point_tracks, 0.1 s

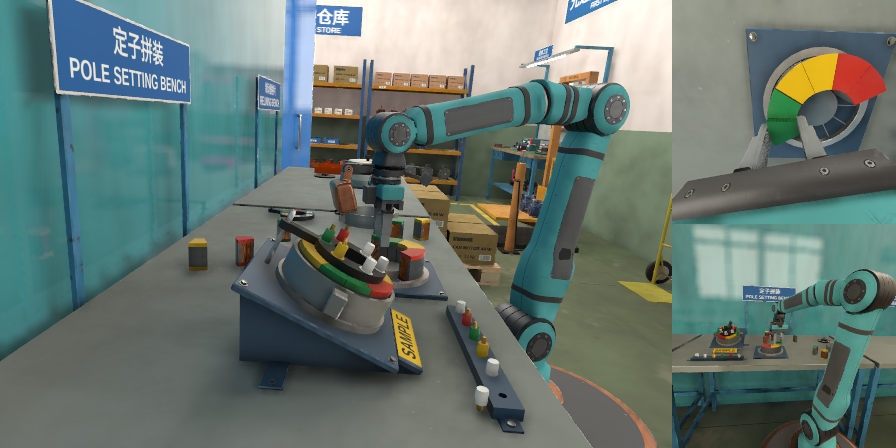R 98 31 968, -6 97 22, 20 23 -95, 37. Base. Camera 321, 6 -97 -23
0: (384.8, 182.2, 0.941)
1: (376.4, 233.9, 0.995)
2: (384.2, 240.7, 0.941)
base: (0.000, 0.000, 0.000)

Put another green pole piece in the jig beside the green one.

0: (384.8, 185.0, 0.943)
1: (377.2, 237.1, 0.991)
2: (383.4, 242.7, 0.948)
